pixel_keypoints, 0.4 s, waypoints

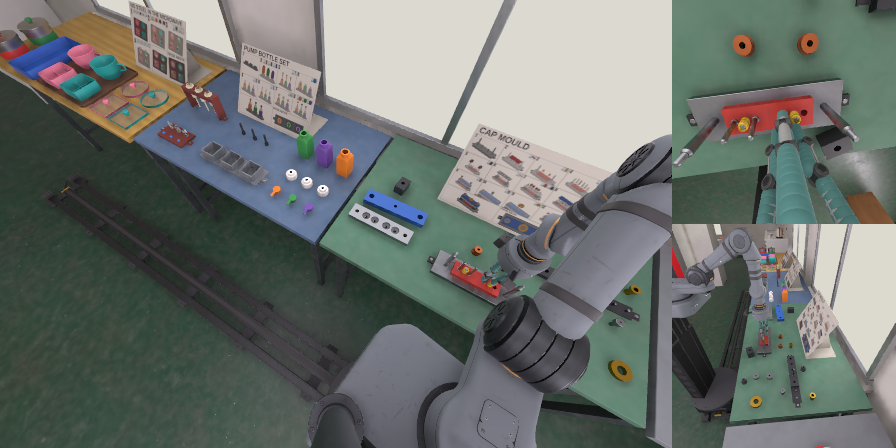R 479 166 838, 0 48 87, 100 -7 3, 19. Base. Head 40 60. Camera 891, 0 -50 -87

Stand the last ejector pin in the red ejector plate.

R675556495645579495660576496 B500500500
